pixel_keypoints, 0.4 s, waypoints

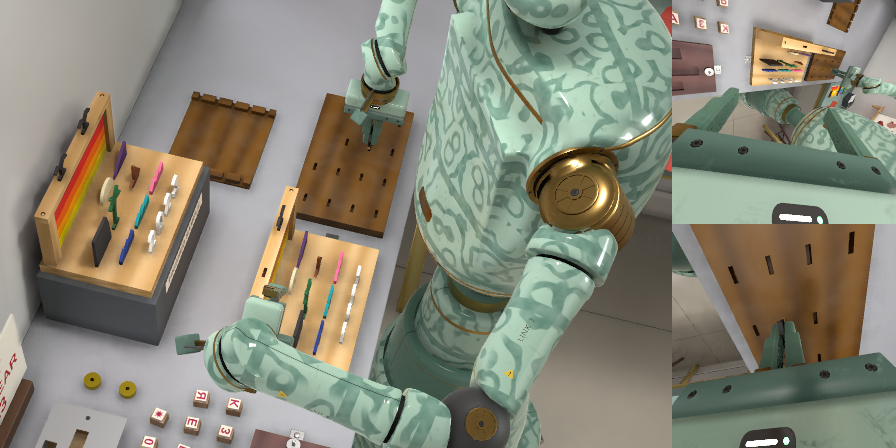R 67 -166 2131, -9 60 79, -97 -23 7, 5. L -94 149 1542, 8 -3 100, 24 -97 -5, 110. Base. Camera 1628, 9 -60 -80

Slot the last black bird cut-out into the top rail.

R519353432517422435507418435 L418679500 B500500500
